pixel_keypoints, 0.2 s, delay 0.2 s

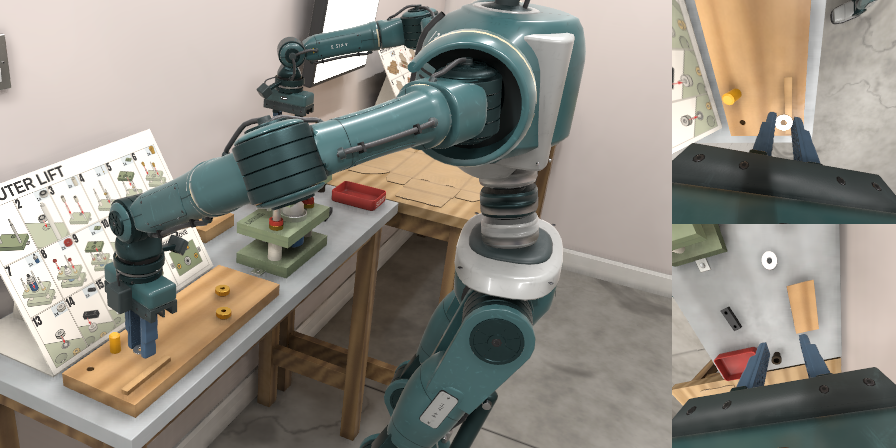R -118 -205 1703, -8 90 44, -89 -25 37, 42. L -289 178 1052, -9 90 43, 76 34 -56, 22. Base. Camera 687, 7 -90 -43

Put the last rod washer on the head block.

R453300500 L332492564337597567330589555
